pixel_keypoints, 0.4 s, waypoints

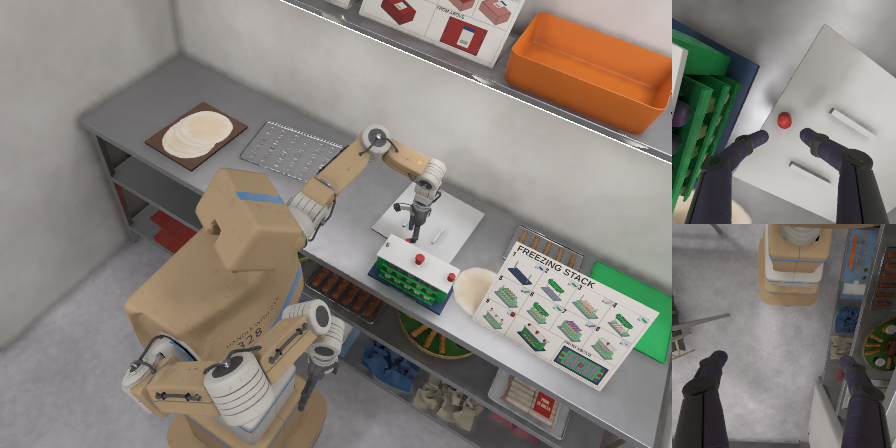R -41 374 1202, -9 62 78, 52 -63 57, 126, tips 0 -74 146, 0 74 147. L 261 31 1728, -10 62 78, 3 -78 63, 36, tips 0 27 146, 0 -26 146. Base. Camera 1414, 9 -62 -78

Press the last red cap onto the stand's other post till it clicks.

R486700500465769500498695500 L581481505573503506574526502i500499500
